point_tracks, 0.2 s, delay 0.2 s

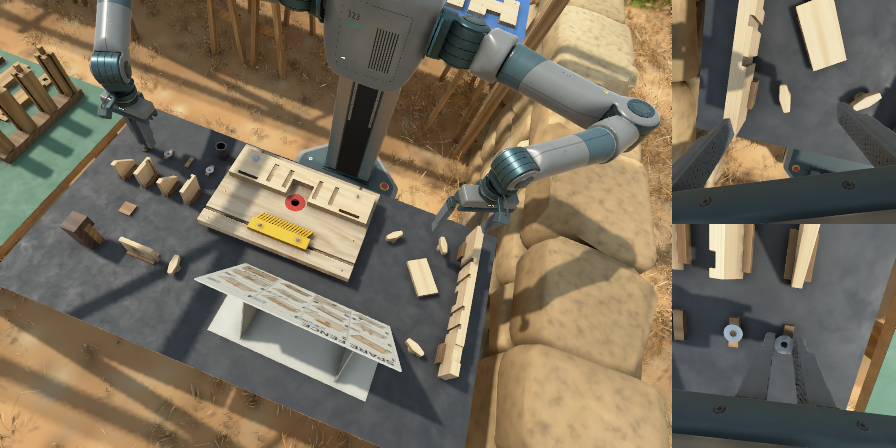R -573 -250 1099, -13 47 87, -93 -36 6, 23. L 331 8 967, -12 47 87, -99 -3 -12, 128. Base. Camera 1748, 13 -47 -87
0: (131.0, 110.6, 0.994)
1: (151.7, 142.6, 1.097)
2: (139.0, 137.6, 1.100)
10: (481.1, 202.7, 0.863)
11: (433.0, 225.2, 0.958)
12: (485.9, 226.9, 0.976)
base: (0.000, 0.000, 0.000)

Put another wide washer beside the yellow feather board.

0: (162.9, 118.2, 0.953)
1: (177.8, 149.2, 1.057)
2: (171.6, 146.7, 1.059)
10: (481.2, 202.7, 0.863)
11: (433.1, 225.2, 0.958)
12: (485.9, 226.9, 0.977)
base: (0.000, 0.000, 0.001)
